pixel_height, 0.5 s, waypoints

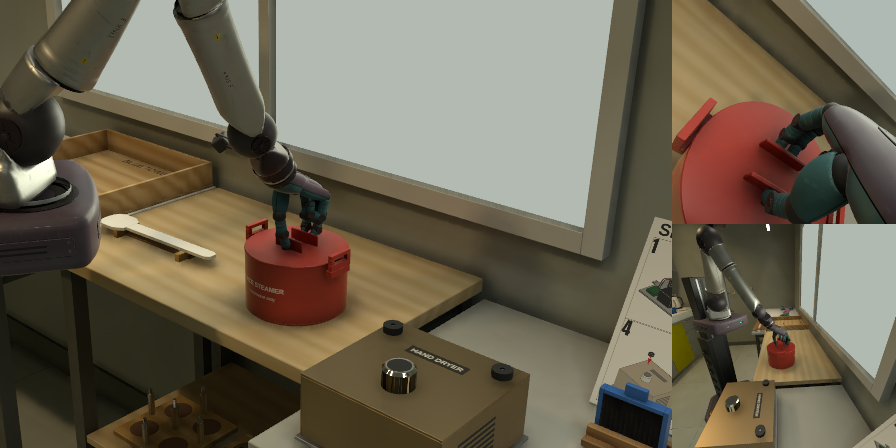R -51 610 1465, 2 100 -2, 65 0 76, 39, tips 15 18 124, 24 72 125, 6 72 125, -10 43 56, -22 42 51. Base. Camera 735, 1 37 93, 100 -2 0

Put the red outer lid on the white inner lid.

R296235126500500500537t500476499i500527499m500523500r500497503l501497503 B500500500
